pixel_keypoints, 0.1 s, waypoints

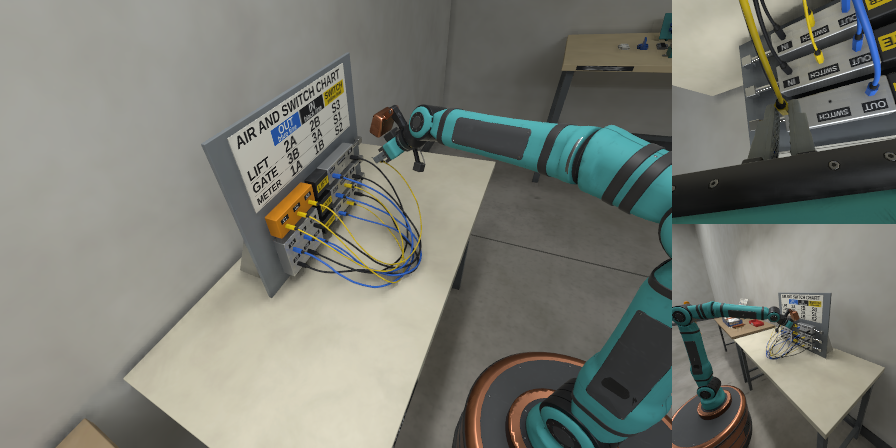R 136 -206 997, -45 20 87, -69 55 -48, 12. Camera 756, -13 -75 -65

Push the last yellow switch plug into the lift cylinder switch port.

R544383530521408514517413518
